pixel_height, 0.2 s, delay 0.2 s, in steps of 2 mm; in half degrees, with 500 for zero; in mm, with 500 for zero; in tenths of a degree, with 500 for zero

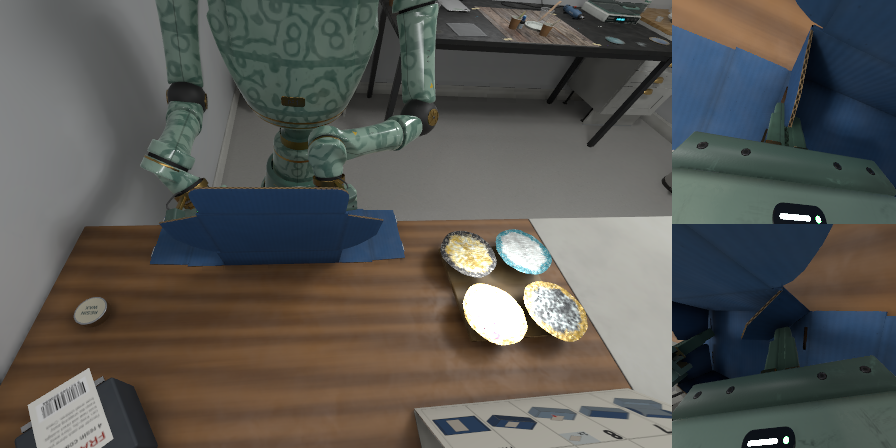R -176 564 371, 51 80 -32, -85 41 -33, 0. L 40 577 410, 13 89 -43, -97 2 -24, 2. Base. Camera 1395, 7 79 61, 100 -8 0

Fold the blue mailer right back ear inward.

R237248416496501499500 L332239404501499501498 B500500500
